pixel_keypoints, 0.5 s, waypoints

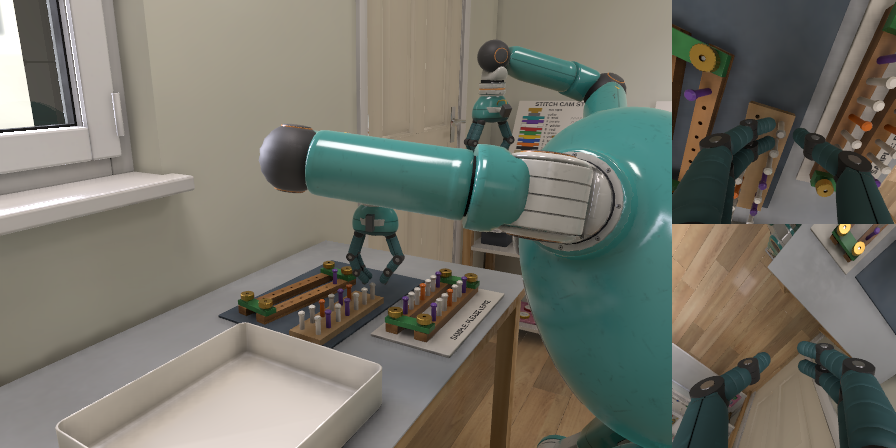R 367 -157 1264, 3 96 27, -97 9 -22, 29, tips 0 -24 145, 12 23 147, -12 23 147. L 78 102 1048, 2 97 26, 94 8 -35, 19, tips 0 18 145, 12 -17 147, -12 -17 147. Base. Camera 445, -2 -96 -27

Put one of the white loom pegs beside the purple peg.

R653325500661400501640402499t500501500i500500500m500500500 L538504506548591505528587507t500501500i500500500m500500500
